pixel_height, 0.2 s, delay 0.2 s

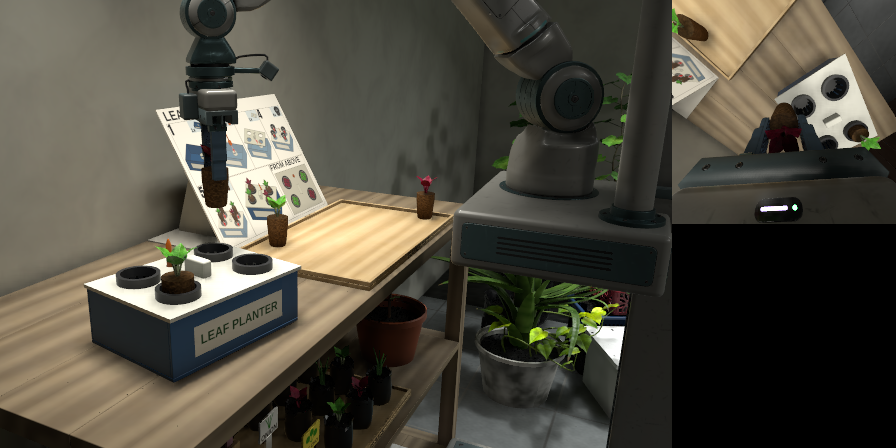R -180 196 958, 1 100 0, 42 0 -91, 39. Base. Camera 404, 0 28 96, 100 -1 0

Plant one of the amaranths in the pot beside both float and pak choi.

R170182206500502500498 B500500500
